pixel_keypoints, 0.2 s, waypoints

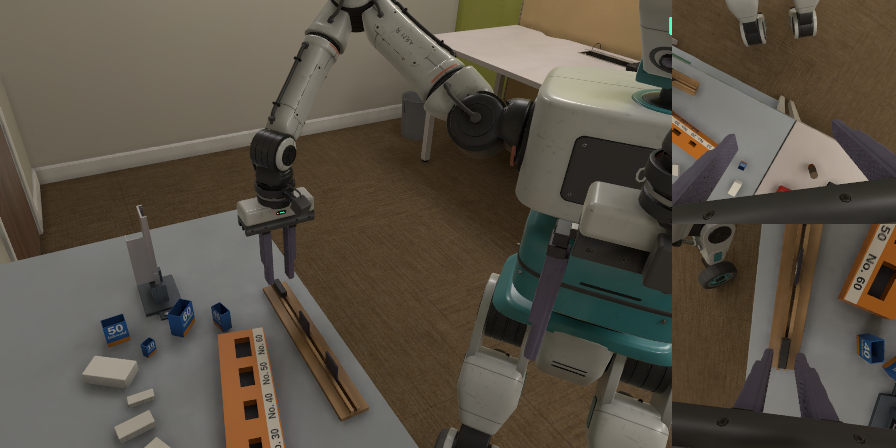R -109 95 1000, -2 84 55, -89 24 -39, 30. L 249 130 465, -2 84 55, 89 26 -37, 128. Base. Camera 1438, 2 -84 -55

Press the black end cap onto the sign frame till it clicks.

R439503508455574508431584508 L824555500 B500500500
